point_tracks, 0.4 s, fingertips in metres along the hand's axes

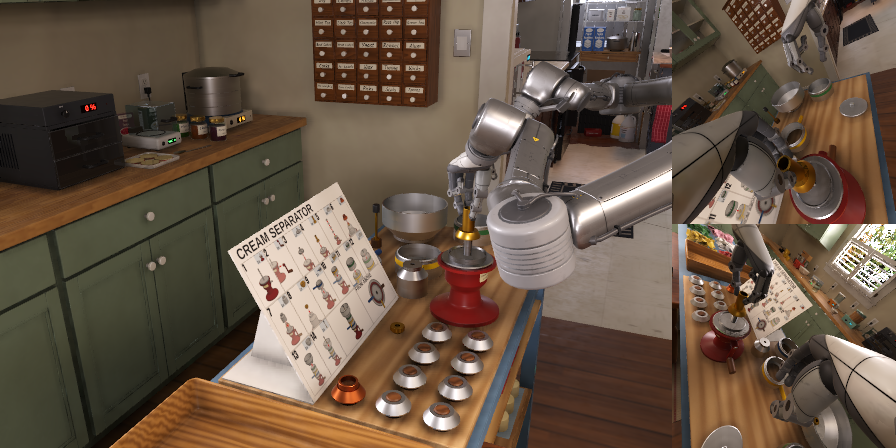R 395 -125 1464, 2 94 35, -97 11 -23, 30, tips 15 28 134, 26 74 135, 7 74 136, -11 43 71. L 275 -27 1262, 1 93 37, 26 35 -90, 16, tips 16 -34 133, 25 -67 135, 6 -66 135, -11 -46 60. Base. Camera 679, -2 -93 -35
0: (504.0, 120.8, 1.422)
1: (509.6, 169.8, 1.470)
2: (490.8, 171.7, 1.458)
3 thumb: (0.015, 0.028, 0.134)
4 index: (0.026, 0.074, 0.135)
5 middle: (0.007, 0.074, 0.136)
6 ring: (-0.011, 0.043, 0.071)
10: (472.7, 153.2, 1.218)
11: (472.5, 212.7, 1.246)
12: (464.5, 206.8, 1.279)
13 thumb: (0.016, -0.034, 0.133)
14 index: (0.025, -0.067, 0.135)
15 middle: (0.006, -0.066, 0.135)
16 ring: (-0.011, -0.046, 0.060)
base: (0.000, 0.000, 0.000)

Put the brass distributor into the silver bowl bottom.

0: (504.1, 120.8, 1.421)
1: (509.7, 169.7, 1.470)
2: (490.9, 171.6, 1.458)
5 middle: (0.007, 0.074, 0.135)
6 ring: (-0.011, 0.044, 0.071)
10: (472.7, 156.4, 1.220)
11: (470.9, 214.5, 1.255)
12: (466.1, 211.0, 1.274)
13 thumb: (0.015, -0.058, 0.124)
14 index: (0.023, -0.055, 0.131)
15 middle: (0.006, -0.054, 0.129)
